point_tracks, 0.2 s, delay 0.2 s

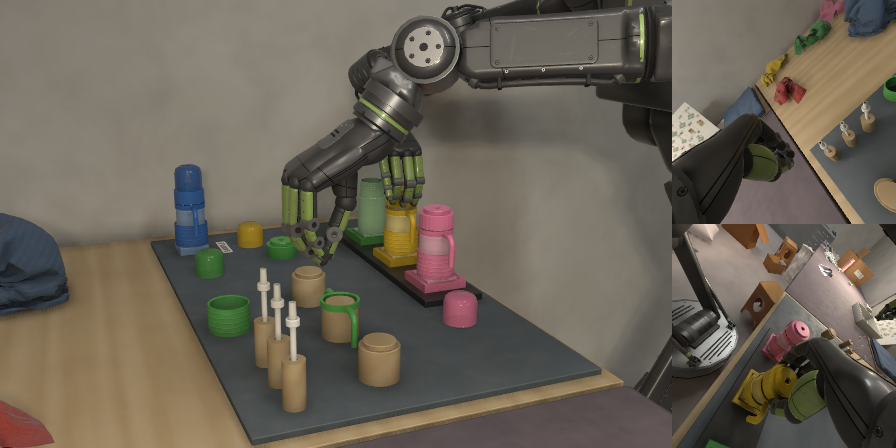R 114 -51 1356, 0 96 30, 36 28 -89, 46, tips 15 15 124, 22 77 125, 3 76 126, -13 69 122, -27 87 110. L -15 25 819, 0 96 29, 98 -6 18, 0, tips 15 -41 124, 22 -51 126, 4 -50 125, -12 -51 121, -28 -53 110. Base. Camera 470, -1 -96 -28
0: (403.2, 123.7, 1.321)
1: (393.3, 188.6, 1.386)
2: (409.9, 198.0, 1.326)
3: (0.015, 0.015, 0.124)
4: (0.022, 0.077, 0.125)
5: (0.003, 0.076, 0.126)
6: (-0.013, 0.069, 0.122)
7: (-0.027, 0.087, 0.110)
10: (319.1, 132.1, 0.784)
11: (329.6, 246.3, 0.821)
12: (310.5, 247.5, 0.817)
13: (0.015, -0.041, 0.124)
14: (0.022, -0.051, 0.126)
15: (0.004, -0.050, 0.125)
16: (-0.012, -0.051, 0.121)
17: (-0.028, -0.053, 0.110)
base: (0.000, 0.000, 0.000)

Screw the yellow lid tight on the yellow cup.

0: (403.1, 125.3, 1.321)
1: (404.5, 191.1, 1.379)
2: (397.9, 198.5, 1.333)
3: (0.019, 0.054, 0.113)
4: (0.021, 0.054, 0.119)
5: (0.004, 0.061, 0.121)
7: (-0.028, 0.088, 0.110)
10: (318.7, 132.4, 0.784)
11: (329.3, 246.6, 0.821)
12: (310.0, 247.8, 0.817)
13: (0.015, -0.045, 0.123)
14: (0.021, -0.048, 0.125)
16: (-0.012, -0.051, 0.122)
